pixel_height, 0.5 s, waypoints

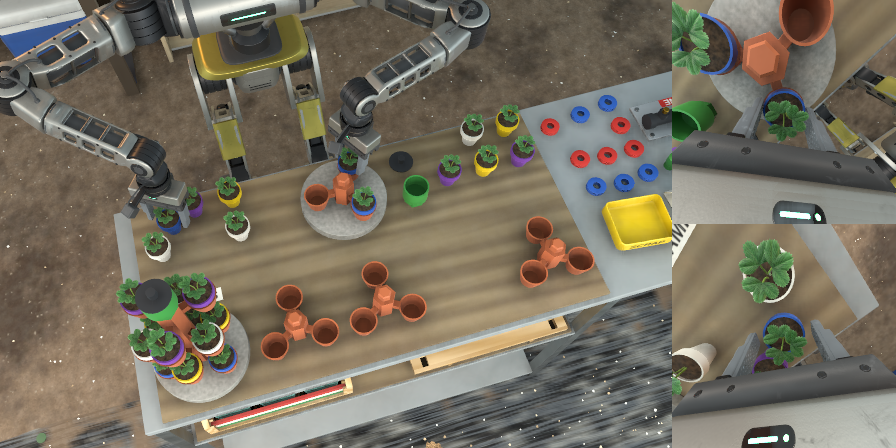R -410 1264 637, -4 99 -14, -97 0 24, 72. L -2 1234 760, -10 99 -10, -72 0 70, 55. Base. Camera 1325, -2 90 44, 100 3 0

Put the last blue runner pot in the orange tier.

R167215068500500500476 L349158100500500500511 B500500500
